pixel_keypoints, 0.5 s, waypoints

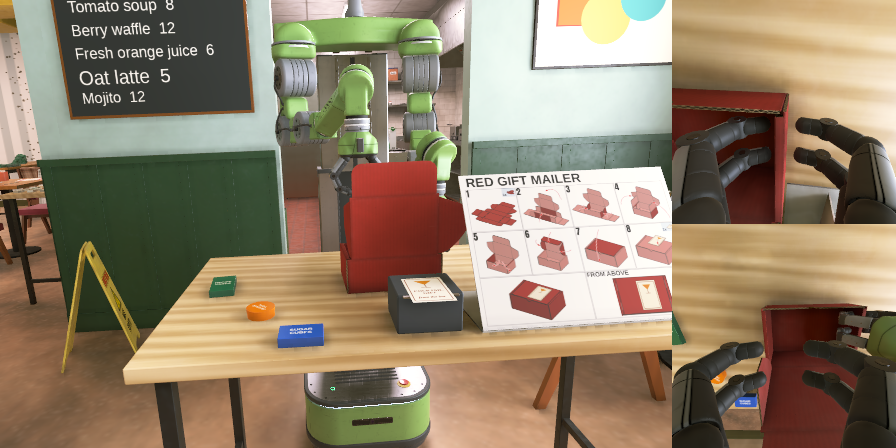R 55 -70 1035, 4 98 21, 100 -6 8, 39, tips 18 -27 130, 18 27 131, -18 27 131, -18 -27 130. L 230 72 1083, -4 98 21, 100 2 10, 24, tips 18 18 130, 18 -22 130, -18 -21 130, -18 19 130. Base. Camera 368, -4 -98 -22

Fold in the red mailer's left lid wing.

R519380501508456500535454501t500500500i500500500m500500500r500500500 L594471501596541501582541501t500500500i500502500m500502501r500501500 B500500500
